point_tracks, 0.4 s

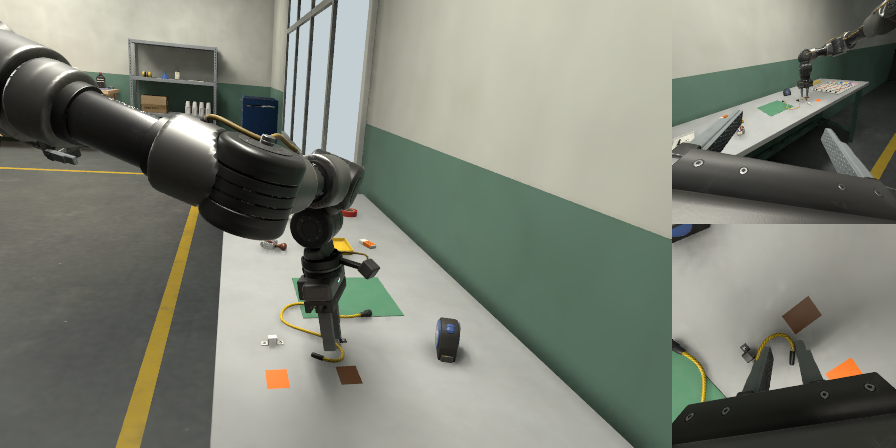R -7 198 809, 11 96 25, -22 27 -94, 32. L -611 -188 1165, 90 26 -36, -45 54 -71, 110. Camera 468, 9 -95 -29
0: (322.9, 272.1, 0.780)
1: (334.4, 329.4, 0.834)
2: (327.8, 344.1, 0.785)
10: (58.9, 138.8, 1.208)
11: (69.4, 159.8, 1.119)
12: (111.9, 137.6, 1.211)

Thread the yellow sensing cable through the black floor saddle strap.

0: (319.0, 277.0, 0.780)
1: (331.3, 334.9, 0.830)
2: (324.3, 348.4, 0.786)
10: (59.0, 138.7, 1.208)
11: (69.5, 159.7, 1.118)
12: (112.1, 137.6, 1.211)
